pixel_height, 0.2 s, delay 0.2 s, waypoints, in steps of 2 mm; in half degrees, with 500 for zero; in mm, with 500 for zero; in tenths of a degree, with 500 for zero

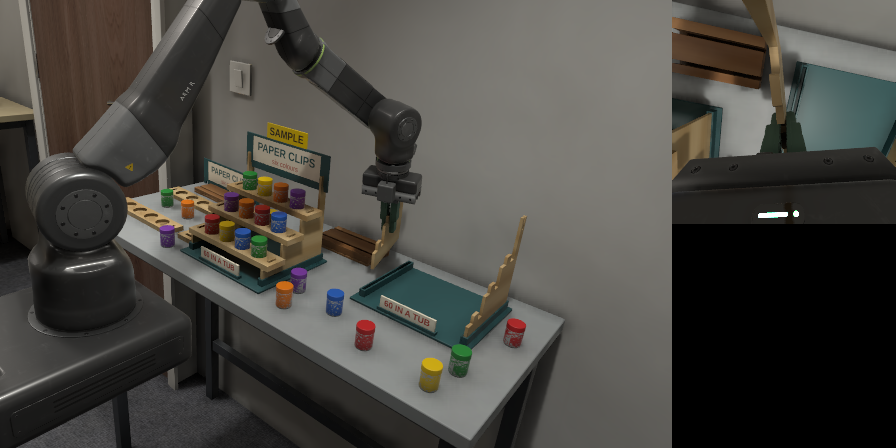R 147 411 1010, 8 99 15, 92 -1 -39, 6. Base. Camera 1358, 3 38 92, 100 -9 0

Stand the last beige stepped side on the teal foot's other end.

R391241460500533501494 B500500500
